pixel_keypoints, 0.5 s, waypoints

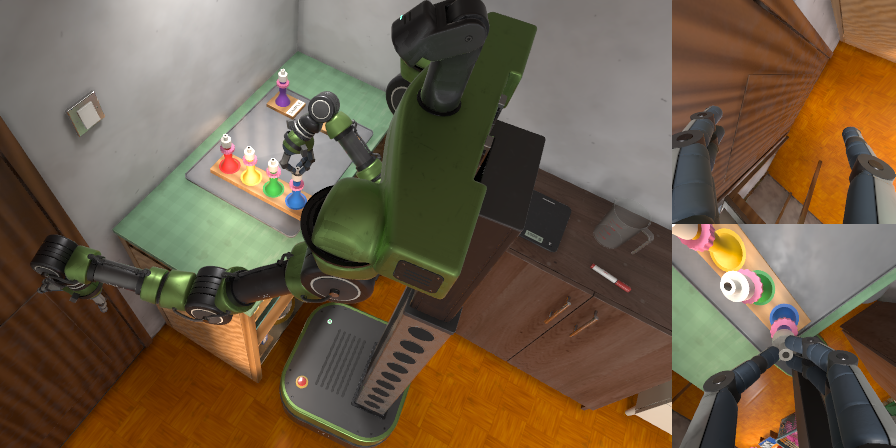R -115 -166 1439, -9 54 84, 89 -32 31, 5, tips 0 -13 145, 12 10 147, -12 9 146. L -659 184 1215, -55 37 75, 81 44 38, 126, tips 0 75 145, 12 -74 147, -12 -74 147. Base. Camera 1325, 9 -54 -84

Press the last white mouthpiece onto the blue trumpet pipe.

R461385516458425516462423514t500504499i500497499m500496499 L247588500 B500500500
